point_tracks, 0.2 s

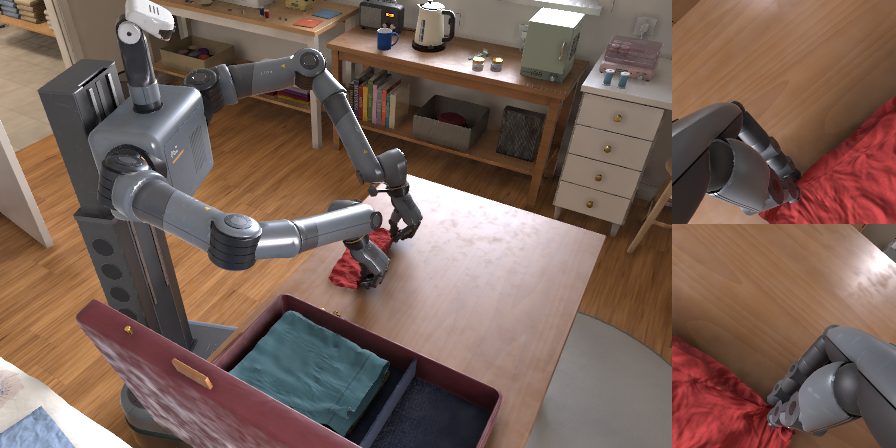R 84 138 1476, -19 63 76, 88 45 -14, 0, tips 15 37 125, 24 51 125, 6 50 126, -13 47 121. L 174 34 1610, -27 67 70, -81 -55 21, 0, tips 16 -38 125, 24 -51 125, 6 -50 125, -13 -47 121. Base. Camera 1054, -2 -79 -62
0: (378.6, 248.4, 1.385)
1: (363.6, 273.7, 1.477)
2: (370.4, 277.2, 1.474)
3: (0.015, 0.037, 0.125)
4: (0.024, 0.051, 0.125)
5: (0.006, 0.050, 0.126)
6: (-0.013, 0.047, 0.121)
10: (410.7, 206.2, 1.527)
11: (392.7, 233.1, 1.612)
12: (398.5, 237.0, 1.608)
13: (0.016, -0.038, 0.125)
14: (0.024, -0.051, 0.125)
15: (0.006, -0.050, 0.125)
16: (-0.013, -0.047, 0.121)
base: (0.000, 0.000, 0.000)

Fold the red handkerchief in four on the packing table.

0: (387.2, 252.8, 1.375)
1: (372.0, 278.3, 1.467)
2: (379.0, 281.8, 1.464)
3: (0.019, 0.064, 0.115)
4: (0.023, 0.039, 0.120)
5: (0.006, 0.041, 0.122)
6: (-0.013, 0.048, 0.120)
10: (417.8, 209.3, 1.516)
11: (400.3, 236.9, 1.601)
12: (406.4, 240.7, 1.597)
13: (0.019, -0.061, 0.116)
14: (0.023, -0.037, 0.120)
15: (0.006, -0.045, 0.122)
16: (-0.012, -0.047, 0.121)
